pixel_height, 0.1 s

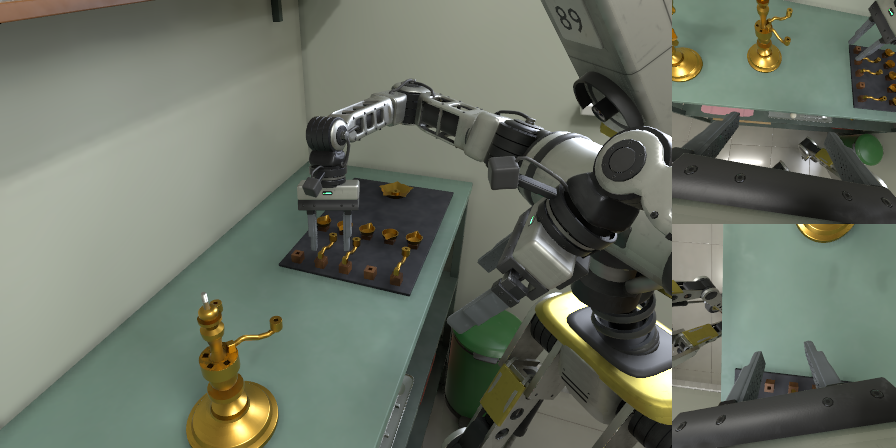R -28 487 736, -1 98 -22, -100 1 8, 51. L 150 338 410, -50 82 28, 50 0 87, 110. Base. Camera 665, -2 52 86, 100 3 0

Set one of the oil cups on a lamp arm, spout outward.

R349235163511515498500 L476287327500500500500 B500500500
